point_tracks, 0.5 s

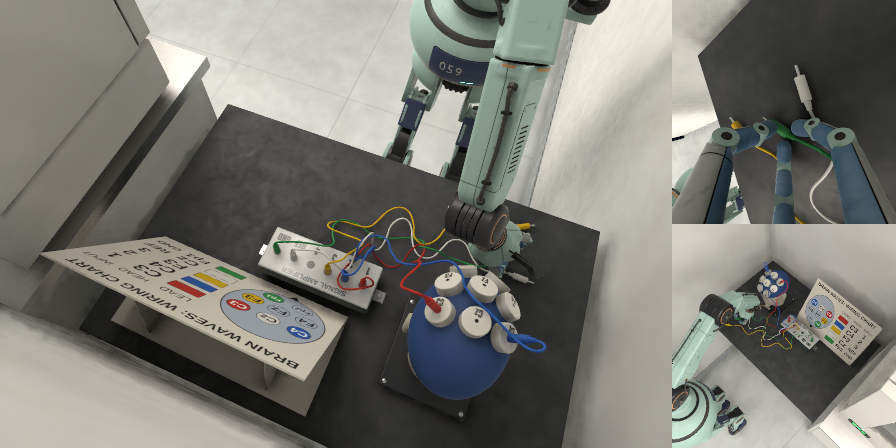R 342 58 874, 50 26 83, -84 39 38, 20, tips 0 -18 147, 16 9 146, -16 9 147. Base. Camera 839, -1 -42 -91
0: (491.8, 238.2, 0.775)
1: (513.3, 248.0, 0.866)
2: (493.8, 255.3, 0.882)
3: (0.000, -0.018, 0.147)
4: (0.016, 0.009, 0.146)
5: (-0.016, 0.009, 0.147)
base: (0.000, 0.000, 0.000)

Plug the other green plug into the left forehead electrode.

0: (480.8, 237.3, 0.783)
1: (511.9, 249.1, 0.862)
2: (492.4, 255.1, 0.883)
4: (0.016, 0.009, 0.147)
5: (-0.015, 0.009, 0.147)
